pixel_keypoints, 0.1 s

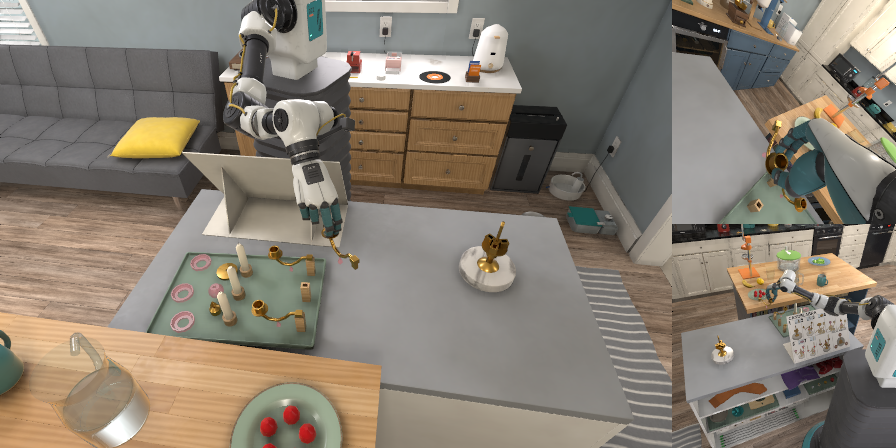R -15 2 795, 10 78 62, 31 57 -76, 18, tips 15 31 124, 24 65 125, 6 63 125, -10 43 56, -22 42 51. Base. Camera 798, -3 -74 -68

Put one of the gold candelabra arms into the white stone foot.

R485427499490495493493505507t503521493i497485495m500491497r500499501l501499501 B533533481
